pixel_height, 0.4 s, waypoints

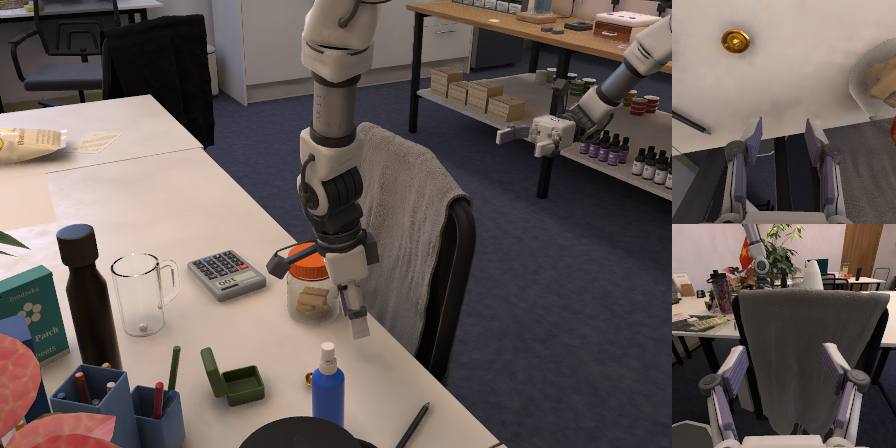R 356 422 1170, -78 0 -63, -63 0 78, 78. L 29 547 769, 17 99 3, -21 0 98, 48. Camera 617, 0 46 89, 100 0 0

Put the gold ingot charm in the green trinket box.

R518143195 L309354055497489511500
